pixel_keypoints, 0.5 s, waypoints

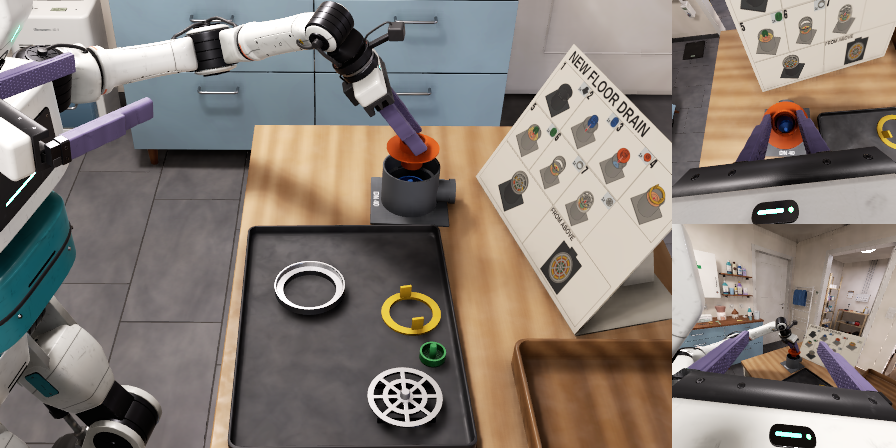R -273 -160 978, 62 -43 65, 77 46 -44, 128. L 136 -149 1446, 57 61 55, 8 63 -77, 47. Camera 939, 1 -78 -63

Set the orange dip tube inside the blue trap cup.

R178349500 L539332522578415524574387518
